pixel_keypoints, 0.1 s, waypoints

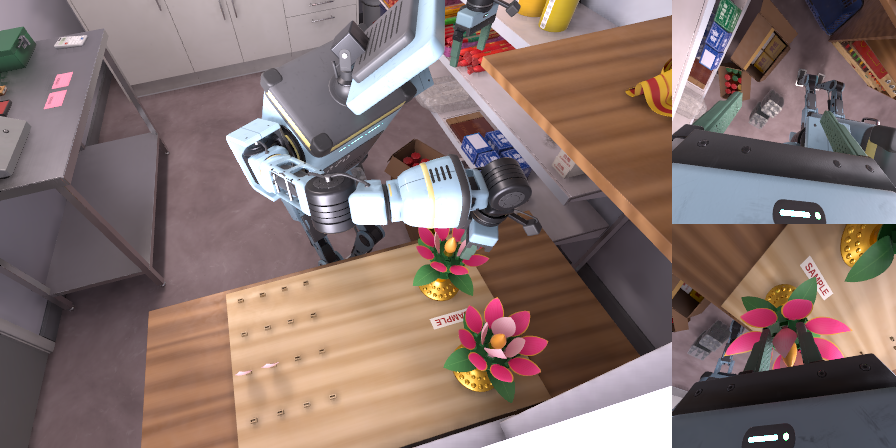R 292 50 798, -3 58 82, -24 79 -57, 34. L 369 -478 998, 7 59 81, -76 56 -34, 110. Base. Camera 890, -7 -59 -81

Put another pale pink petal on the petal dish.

R648484499629513504628550495 L641176500 B500501500
